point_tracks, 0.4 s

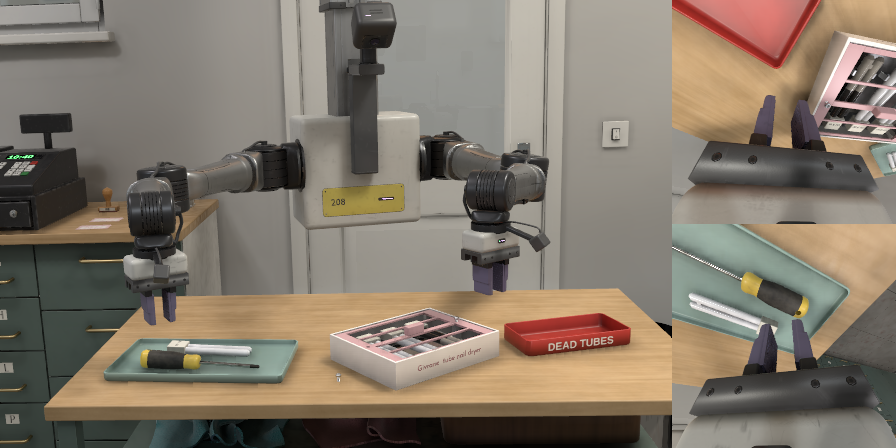R -298 152 1340, 3 98 19, -88 12 -46, 22. L 278 110 1434, 3 98 20, -83 13 -55, 23. Base. Camera 496, -3 -98 -19
0: (153.0, 243.7, 1.317)
1: (170.7, 311.0, 1.350)
2: (146.2, 315.3, 1.331)
10: (489.7, 218.9, 1.411)
11: (480.4, 286.3, 1.423)
12: (497.7, 282.0, 1.446)
base: (0.000, 0.000, 0.000)

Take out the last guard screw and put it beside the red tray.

0: (154.0, 244.0, 1.318)
1: (171.6, 311.2, 1.351)
2: (147.2, 315.6, 1.331)
10: (490.4, 218.8, 1.412)
11: (481.1, 286.2, 1.423)
12: (498.4, 281.9, 1.447)
base: (0.000, 0.000, -0.097)
